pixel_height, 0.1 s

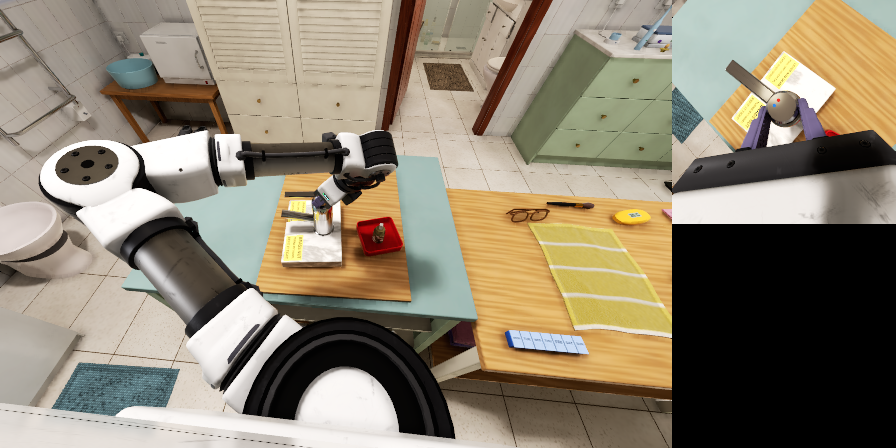R -30 448 425, -43 83 35, 64 0 77, 39. Camera 623, 0 79 61, 100 0 0

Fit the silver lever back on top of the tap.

R322197175500501501519
